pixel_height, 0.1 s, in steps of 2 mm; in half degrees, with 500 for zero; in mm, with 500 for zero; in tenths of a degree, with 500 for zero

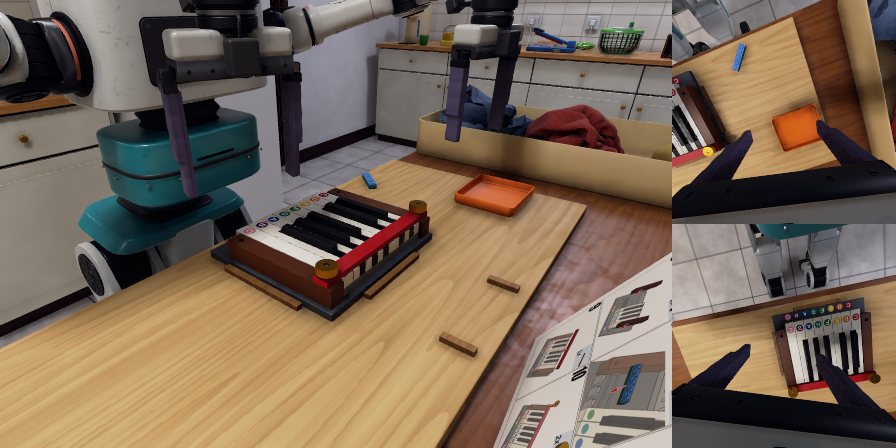R -115 187 491, 0 100 0, 85 0 52, 122. L 247 192 736, 0 100 0, 78 0 63, 118. Base. Camera 1145, 0 46 89, 100 0 0

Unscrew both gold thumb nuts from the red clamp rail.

R259185475500552500460 L461138472500534500460
